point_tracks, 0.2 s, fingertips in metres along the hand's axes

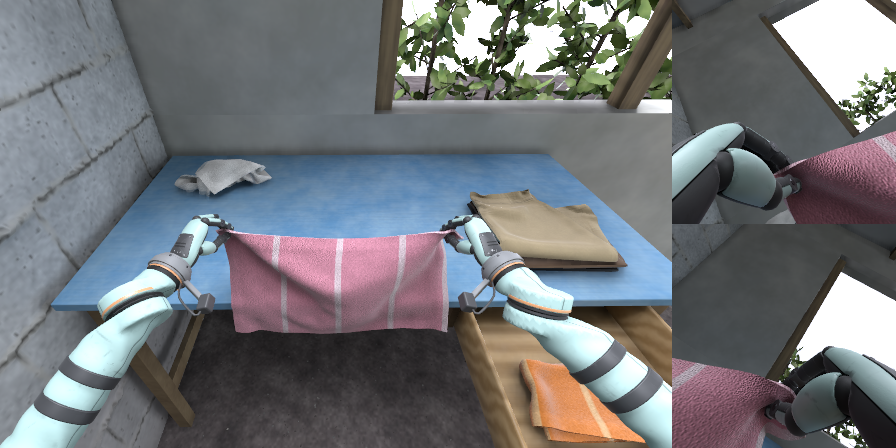R 210 16 612, -35 -3 94, 0 -100 -3, 0, tips 14 35 103, 17 42 104, 3 39 106. L -209 18 611, 34 -3 94, 0 100 3, 0, tips 14 -37 103, 19 -48 106, 5 -44 104. Base. Head 0 32. Camera 1377, 0 -78 -63
0: (497.2, 235.6, 0.500)
1: (445.4, 236.8, 0.613)
2: (445.5, 226.3, 0.612)
3 thumb: (0.014, 0.035, 0.103)
4 index: (0.017, 0.042, 0.104)
5 middle: (0.003, 0.039, 0.106)
10: (173.6, 237.0, 0.498)
11: (225.1, 237.8, 0.611)
12: (225.0, 227.3, 0.611)
13 thumb: (0.014, -0.037, 0.103)
14 index: (0.019, -0.048, 0.106)
15 middle: (0.005, -0.044, 0.104)
base: (0.000, 0.000, 0.000)
head: (0.000, 0.551)

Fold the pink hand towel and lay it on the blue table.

0: (490.5, 229.5, 0.521)
1: (441.7, 232.8, 0.634)
2: (441.8, 222.6, 0.634)
3 thumb: (0.020, 0.071, 0.079)
4 index: (0.016, 0.019, 0.090)
5 middle: (0.005, 0.024, 0.096)
10: (179.9, 230.8, 0.520)
11: (228.4, 233.7, 0.633)
12: (228.3, 223.5, 0.632)
13 thumb: (0.019, -0.072, 0.079)
14 index: (0.015, -0.019, 0.088)
15 middle: (0.004, -0.033, 0.097)
